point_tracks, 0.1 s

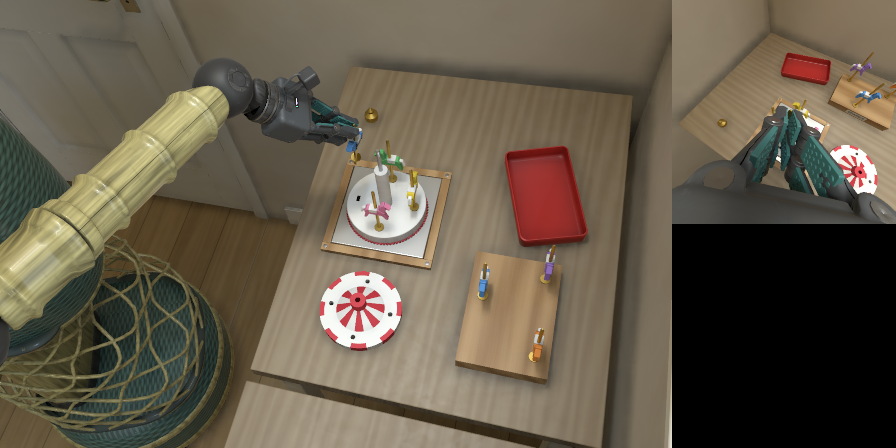R 9 -154 1154, 75 18 64, 8 94 -35, 5. Camera 1177, -15 -49 -86
0: (282.9, 109.1, 1.076)
1: (339.9, 123.0, 1.158)
2: (341.1, 136.2, 1.149)

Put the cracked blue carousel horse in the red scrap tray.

0: (288.3, 91.9, 1.036)
1: (347.1, 107.9, 1.117)
2: (346.8, 119.7, 1.112)
